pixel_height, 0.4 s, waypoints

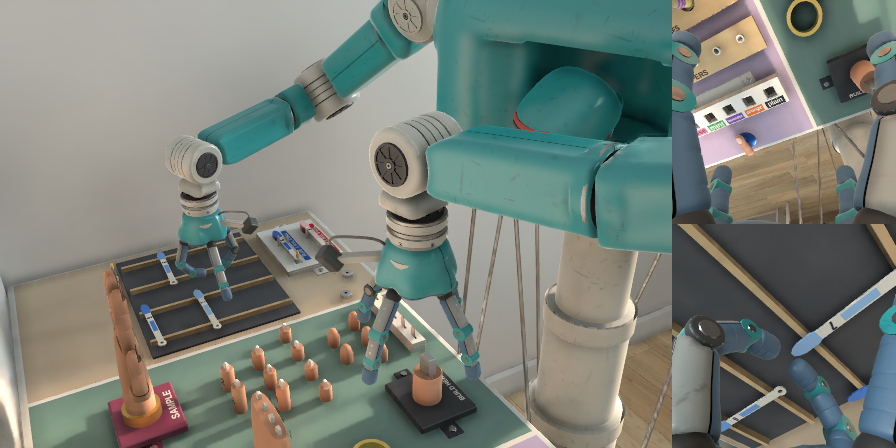R -243 622 998, 0 100 1, -89 0 -45, 13, tips 0 -13 111, 93 0 112, 0 13 111, -96 0 109. L 66 455 584, 0 100 0, -72 0 69, 126, tips 0 73 123, 73 0 123, 0 -73 123, -73 0 123. Base. Camera 666, -2 47 88, 100 4 0

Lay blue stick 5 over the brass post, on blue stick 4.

R157305040498498499501t500500500i503500497m500500500r500500501 L414339211 B500500500
